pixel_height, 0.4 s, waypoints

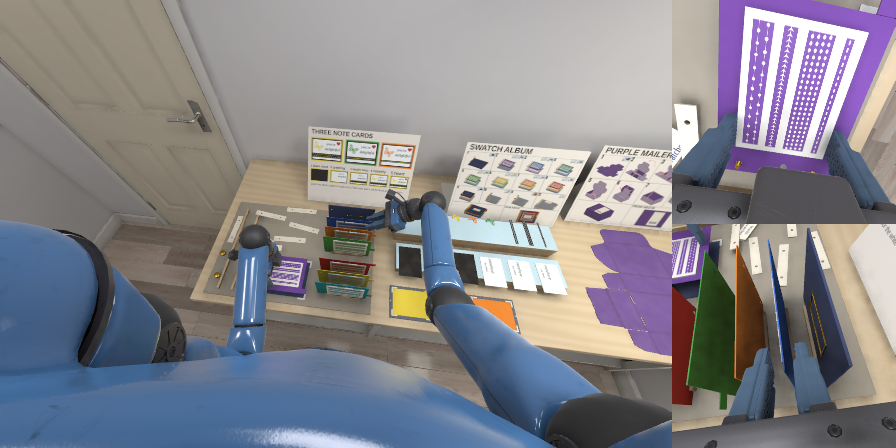R 123 738 478, -74 66 12, 13 -4 99, 22. L -217 801 326, 0 100 0, -13 0 -99, 87. Base. Head 11 57. Camera 860, 0 84 54, 100 0 0

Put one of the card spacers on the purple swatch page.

R365224108500500500500 L273273030500500500483 B500500500 E500500
